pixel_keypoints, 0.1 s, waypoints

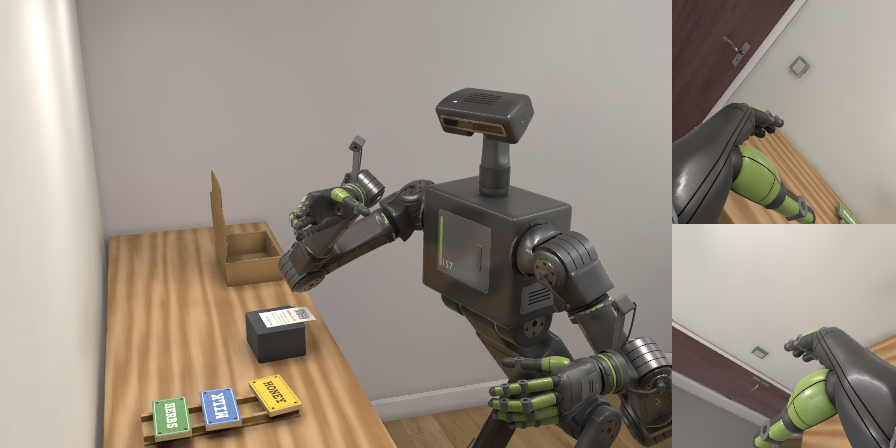R -7 -17 1357, 19 30 -93, -98 9 -17, 96, tips 15 -12 123, 21 106 124, 4 106 125, -13 107 122, -28 104 102. L 249 229 1143, -93 4 36, 34 -23 91, 96, tips 15 12 123, 21 -106 124, 4 -106 125, -13 -107 122, -28 -104 102. Base. Camera 840, -2 -95 -32

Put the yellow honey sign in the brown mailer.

R480464502524486502460495502i500498501r500496500l500497502 L743731507665704507654752507i500502501r500505500l500503502 B500501500
